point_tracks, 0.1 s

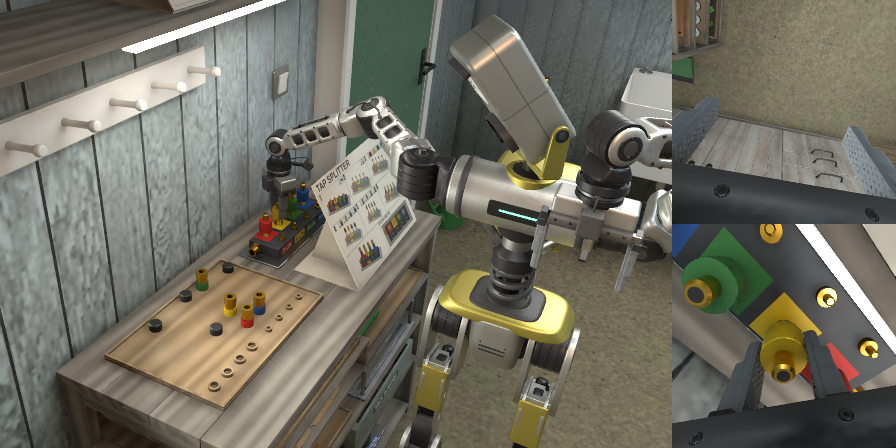R -162 -37 1914, -6 86 51, 56 45 -70, 35. L 353 67 999, -6 86 51, 90 27 -35, 110. Base. Camera 1857, 6 -86 -51
0: (278.0, 171.6, 1.853)
1: (272.5, 205.7, 1.933)
2: (282.3, 214.3, 1.895)
10: (597.4, 197.0, 0.938)
11: (623.0, 282.4, 0.976)
12: (532.2, 256.3, 1.022)
base: (0.000, 0.000, 0.000)

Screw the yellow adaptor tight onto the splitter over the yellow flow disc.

0: (278.3, 171.9, 1.853)
1: (277.1, 206.2, 1.934)
2: (278.3, 214.4, 1.895)
10: (597.5, 196.9, 0.938)
11: (623.1, 282.3, 0.976)
12: (532.4, 256.2, 1.022)
